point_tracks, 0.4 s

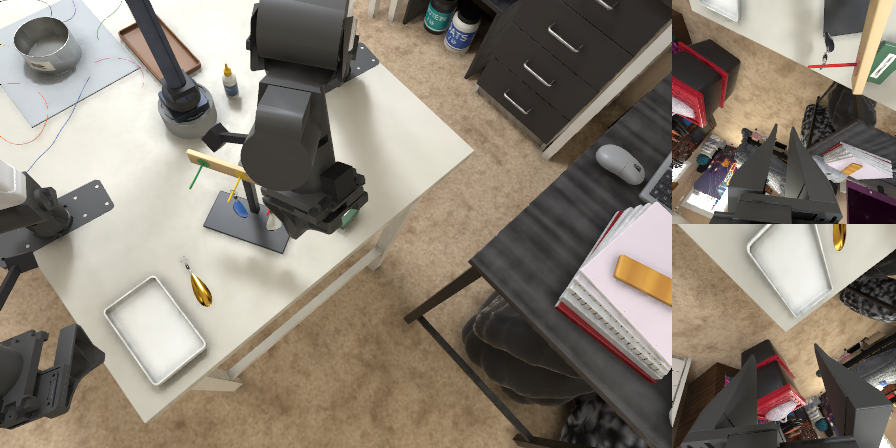R -337 180 552, 29 57 76, 92 -38 -7, 75. L -49 3 546, 13 75 65, 63 -57 53, 18. Camera 731, 7 -36 -93
0: (-16.5, 328.2, 0.461)
1: (36.9, 378.2, 0.556)
2: (102.7, 351.7, 0.549)
10: (275.4, 142.3, 0.468)
11: (306.4, 217.0, 0.556)
12: (285.9, 234.1, 0.536)

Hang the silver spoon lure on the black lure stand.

done
